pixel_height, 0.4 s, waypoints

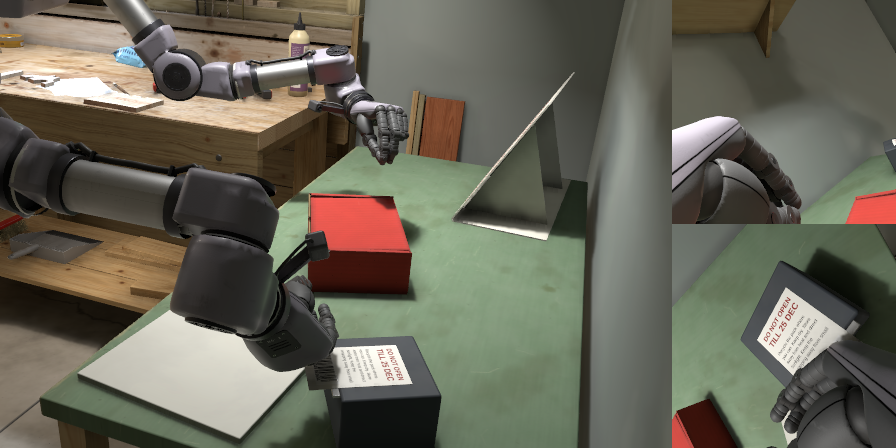R -7 383 667, 6 14 99, 46 87 -15, 20, tips 15 30 124, 22 65 125, 5 64 125, -11 40 66, -27 37 60. L 104 348 1133, 19 71 -67, -47 67 57, 0, tips 15 -42 123, 21 -54 125, 5 -49 125, -11 -41 61, -27 -39 55. Base. Camera 515, 2 39 92, 100 -5 0

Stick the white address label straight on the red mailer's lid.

R280350102515539543499t500500500i500500500m500500500r500501500l500500500 L374171143496509503501t500500499i499502500m500501499r500500501l500500500 B500500500
